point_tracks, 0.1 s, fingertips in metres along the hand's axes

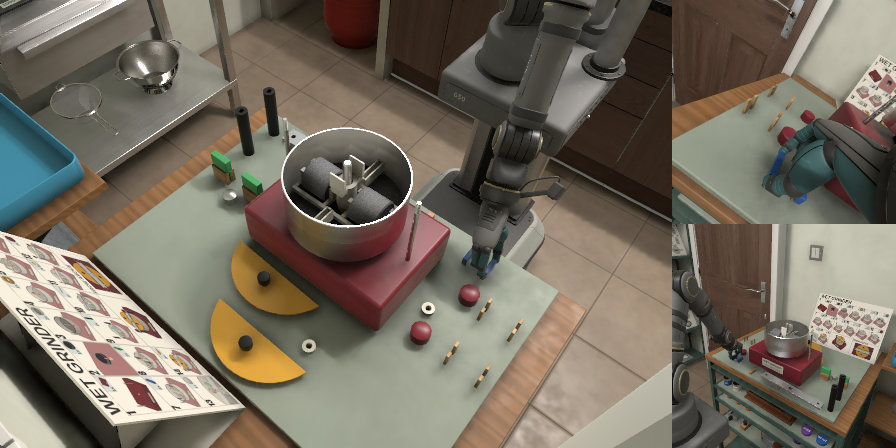R 265 73 930, 18 73 66, -65 59 -48, 19, tips 13 17 104, 13 61 105, 6 37 61. Base. Camera 828, 0 -59 -81
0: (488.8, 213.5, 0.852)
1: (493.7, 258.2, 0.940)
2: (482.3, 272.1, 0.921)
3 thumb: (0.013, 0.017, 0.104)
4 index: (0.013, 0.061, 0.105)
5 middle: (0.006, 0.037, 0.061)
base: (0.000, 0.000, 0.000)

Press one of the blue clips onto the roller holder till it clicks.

0: (488.8, 213.5, 0.852)
1: (491.5, 261.0, 0.936)
2: (484.6, 269.3, 0.925)
3 thumb: (0.014, 0.040, 0.098)
4 index: (0.015, 0.039, 0.098)
5 middle: (0.006, 0.037, 0.058)
